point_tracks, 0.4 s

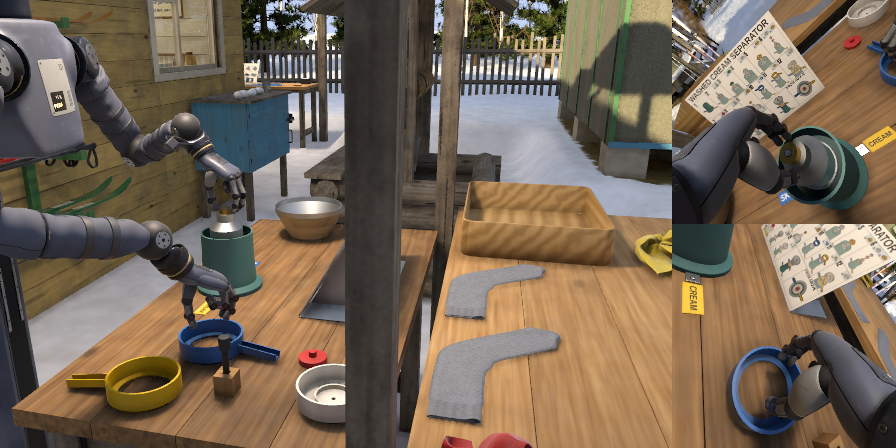R -261 193 1224, 1 95 30, 80 -19 57, 53, tips 15 12 125, 24 81 125, 7 81 125, -10 40 66, -21 39 60. L -281 -44 1504, 1 96 29, -95 -8 29, 39, tips 15 -20 124, 24 -74 126, 6 -74 126, -10 -41 65, -21 -38 60. Base. Camera 614, -1 -96 -29
0: (203.6, 262.2, 1.188)
1: (191.3, 321.6, 1.203)
2: (224.3, 311.7, 1.245)
3: (0.015, 0.012, 0.125)
4: (0.024, 0.081, 0.125)
5: (0.007, 0.081, 0.125)
6: (-0.010, 0.040, 0.066)
7: (-0.021, 0.039, 0.060)
10: (221.0, 158.8, 1.470)
11: (213.7, 204.9, 1.513)
12: (234.6, 206.5, 1.496)
13: (0.015, -0.020, 0.124)
14: (0.024, -0.074, 0.126)
15: (0.006, -0.074, 0.126)
16: (-0.010, -0.041, 0.065)
17: (-0.021, -0.038, 0.060)
base: (0.000, 0.000, 0.000)

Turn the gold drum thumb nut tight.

0: (203.8, 262.2, 1.188)
1: (191.5, 321.6, 1.203)
2: (224.5, 311.7, 1.245)
3: (0.015, 0.012, 0.124)
10: (221.6, 158.8, 1.470)
11: (215.4, 205.0, 1.512)
12: (233.7, 206.4, 1.498)
13: (0.015, -0.024, 0.124)
14: (0.024, -0.068, 0.126)
15: (0.006, -0.068, 0.126)
16: (-0.010, -0.041, 0.066)
17: (-0.021, -0.039, 0.060)
